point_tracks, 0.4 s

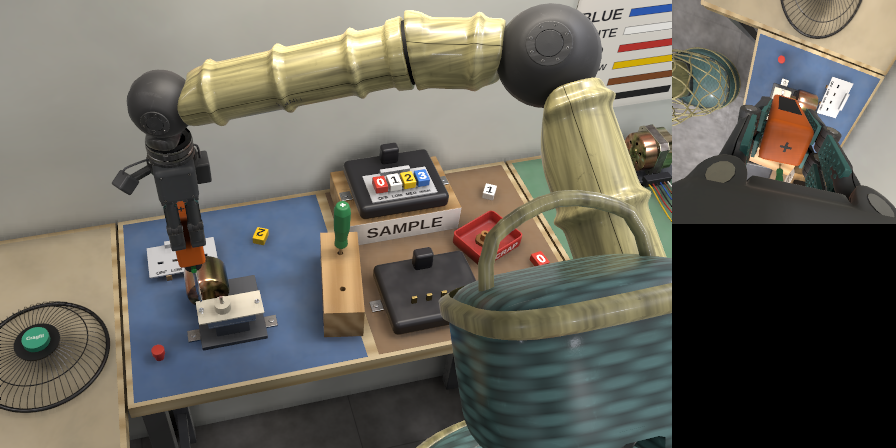R -228 3 1140, -1 68 73, -25 -71 66, 42. Camera 1950, 1 -70 -72
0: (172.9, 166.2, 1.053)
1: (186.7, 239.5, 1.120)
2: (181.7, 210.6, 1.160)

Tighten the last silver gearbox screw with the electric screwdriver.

0: (174.2, 171.6, 1.060)
1: (187.1, 241.7, 1.130)
2: (182.8, 217.5, 1.164)
